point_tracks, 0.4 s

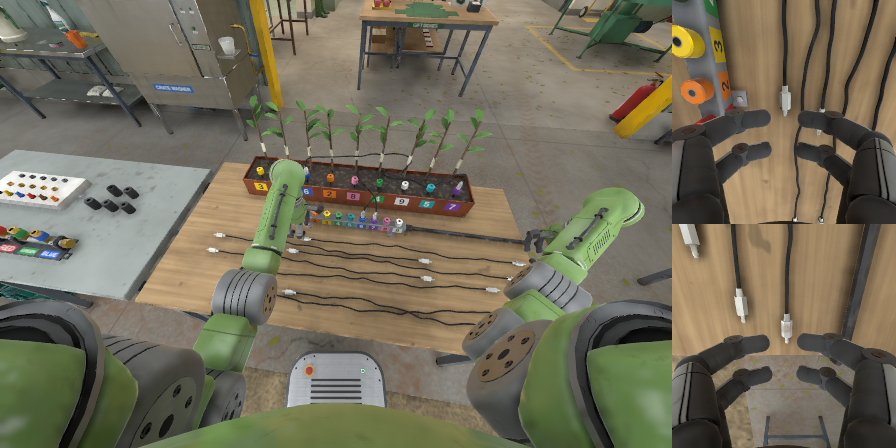R 639 107 725, 0 57 82, 12 -81 57, 24, tips 18 -20 130, 18 20 131, -18 20 131, -18 -20 131. L -126 18 789, 0 57 82, -15 81 -57, 24, tips 18 20 131, 18 -20 130, -18 -20 131, -18 20 131. Base. Head 0 55. Camera 1523, 0 -57 -82
0: (563.5, 236.6, 0.626)
1: (535.1, 262.2, 0.712)
2: (529.9, 249.9, 0.737)
3: (0.018, -0.020, 0.130)
4: (0.018, 0.020, 0.131)
5: (-0.018, 0.020, 0.131)
6: (-0.018, -0.020, 0.131)
10: (293.8, 206.5, 0.691)
11: (297.6, 233.3, 0.776)
12: (300.6, 223.0, 0.801)
13: (0.018, 0.020, 0.131)
14: (0.018, -0.020, 0.130)
15: (-0.018, -0.020, 0.131)
16: (-0.018, 0.020, 0.131)
base: (0.000, 0.000, 0.000)
head: (0.001, 0.958)

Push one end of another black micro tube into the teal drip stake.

0: (554.5, 238.1, 0.639)
1: (527.7, 263.0, 0.725)
2: (522.9, 250.9, 0.750)
3: (0.018, -0.021, 0.130)
4: (0.018, 0.021, 0.131)
5: (-0.018, 0.021, 0.131)
6: (-0.018, -0.021, 0.130)
10: (304.1, 213.6, 0.715)
11: (306.8, 238.8, 0.801)
12: (309.1, 228.6, 0.825)
15: (-0.018, -0.020, 0.130)
